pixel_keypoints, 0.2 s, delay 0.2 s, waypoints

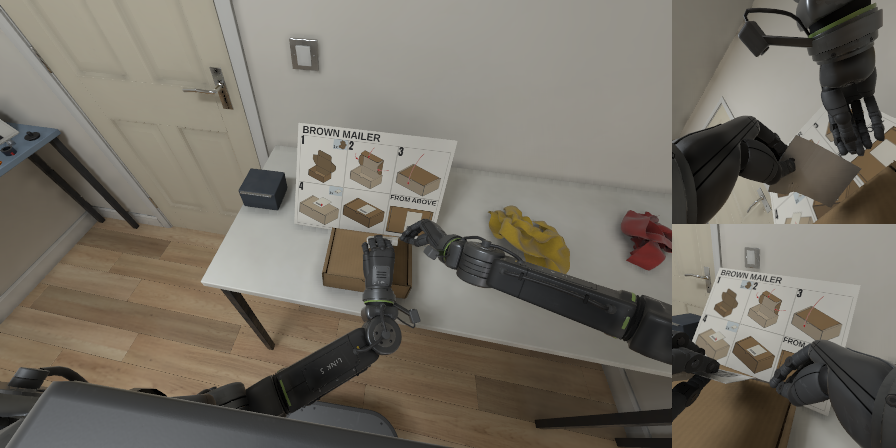R 174 39 677, -54 31 78, 16 -87 46, 0, tips 12 42 102, 21 41 104, 3 42 106, -11 55 102, -23 43 92. L 103 46 629, 1 -46 89, -7 88 46, 0, tips 13 -36 103, 17 -45 105, 3 -44 106, -10 -39 101, -23 -41 92. Base. Head 8 52. Camera 683, 0 -61 -79

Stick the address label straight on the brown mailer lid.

R610500500t496497501i499500500m501498499r500499500l500500500 L554584517541538511543528511t501489495i499509496m501503498r500500500l500499500 B500500500 E502499
